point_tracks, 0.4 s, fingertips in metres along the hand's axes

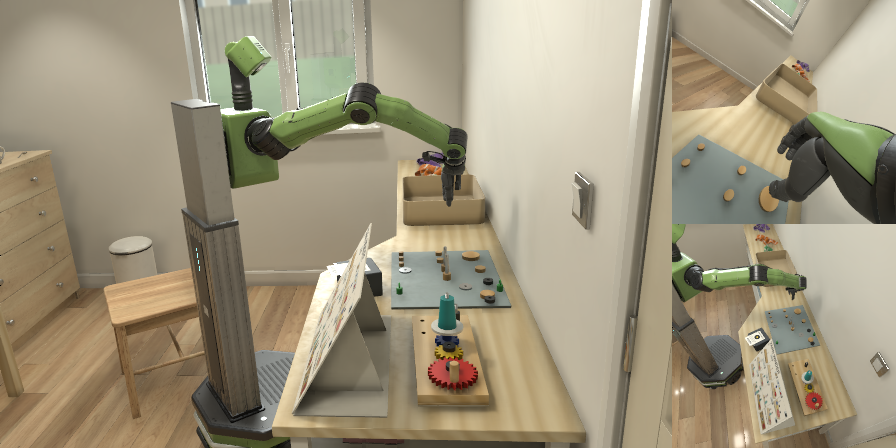R 348 -77 1769, 6 94 32, 17 -33 93, 40, tips 14 19 125, 24 75 125, 6 74 126, -10 40 66. Base. Camera 737, -6 -94 -32
0: (447.7, 160.1, 1.730)
1: (447.7, 201.0, 1.741)
2: (447.4, 195.4, 1.796)
3 thumb: (0.014, 0.019, 0.125)
4 index: (0.024, 0.075, 0.125)
5 middle: (0.006, 0.074, 0.126)
6 ring: (-0.010, 0.040, 0.066)
base: (0.000, 0.000, 0.000)

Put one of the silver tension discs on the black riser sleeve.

0: (447.7, 160.2, 1.730)
1: (447.8, 201.5, 1.736)
2: (447.4, 194.9, 1.802)
3 thumb: (0.014, 0.002, 0.126)
4 index: (0.019, 0.094, 0.126)
5 middle: (0.005, 0.051, 0.106)
base: (0.000, 0.000, -0.001)
